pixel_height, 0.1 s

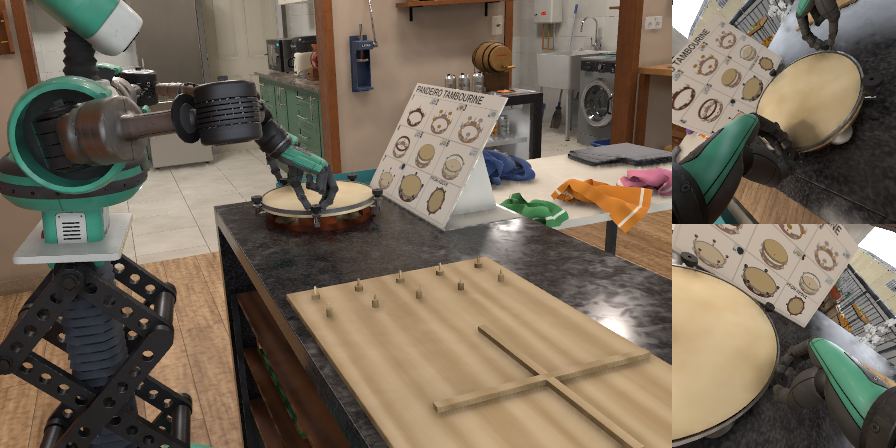R -67 376 1342, 4 100 1, 99 -4 9, 17, tips 14 31 124, 24 62 124, 6 64 125, -10 43 56, -22 42 51. L -152 376 1606, 2 100 -1, -89 2 46, 16, tips 15 -32 124, 24 -65 126, 5 -61 124, -10 -43 56, -22 -42 51. Base. Camera 444, -2 30 95, 100 6 0

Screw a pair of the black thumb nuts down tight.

R313202068499544501485t502510497i499496499m500493497r500500500l501499500 L283176068499543500485t502489497i499510497m500504499r500500500l501501501 B500500500
